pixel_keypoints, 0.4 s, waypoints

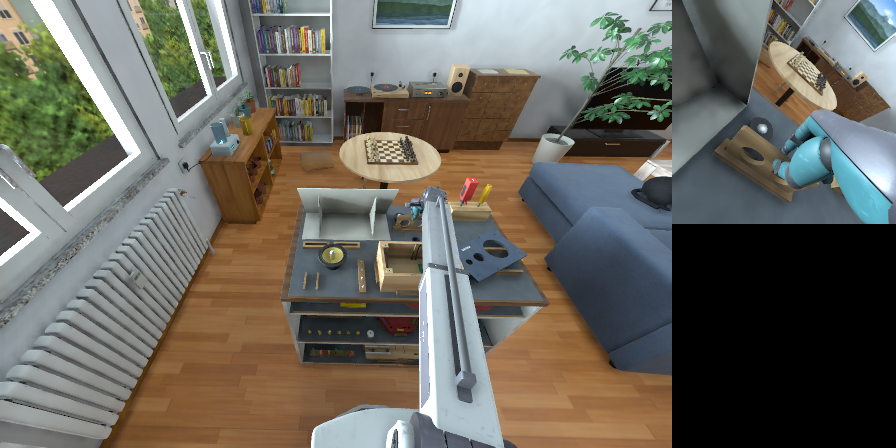R 362 -33 1155, 1 73 68, 4 -68 73, 0, tips 16 42 122, 16 59 122, 6 36 84, -8 30 73, -17 31 64. Base. Camera 879, 0 -73 -69

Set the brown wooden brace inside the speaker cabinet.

R583455496t502521490i503482494m501498495r500498494l501499496 B500500500
